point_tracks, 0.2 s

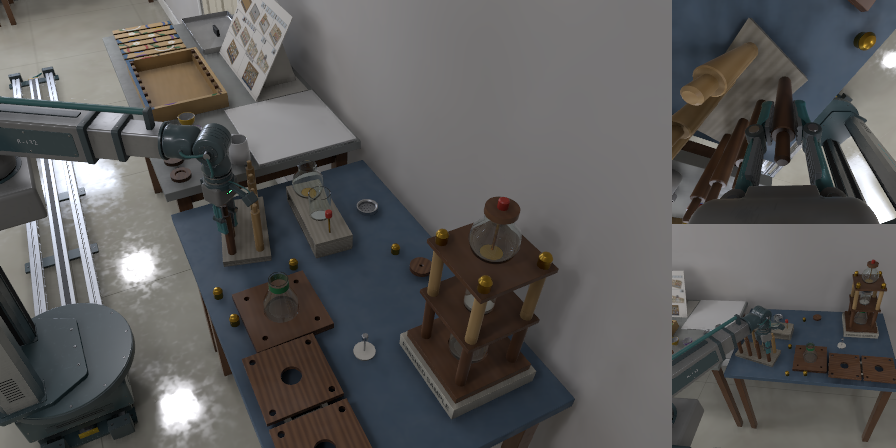R -262 -1 1350, 1 74 67, -54 57 -62, 21. Camera 1011, -1 -75 -67
0: (219.0, 183.4, 1.270)
1: (231.8, 218.0, 1.363)
2: (220.7, 227.5, 1.338)

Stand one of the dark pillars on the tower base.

0: (218.8, 182.3, 1.268)
1: (230.8, 217.8, 1.359)
2: (221.4, 225.8, 1.338)
